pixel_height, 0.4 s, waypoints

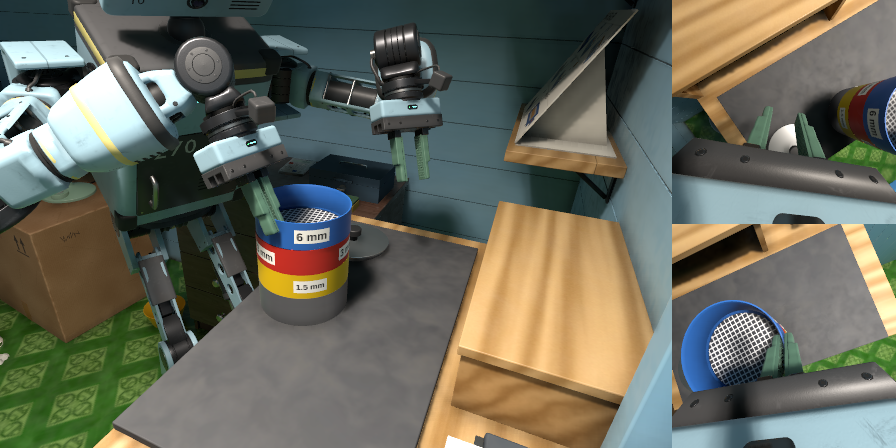R -77 262 512, 40 88 -26, -55 0 -84, 4. L 137 251 689, 16 91 -39, -93 0 -37, 32. Camera 437, 1 45 89, 100 -3 0

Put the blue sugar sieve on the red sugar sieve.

R272224173501500500520 L406175179500501500522
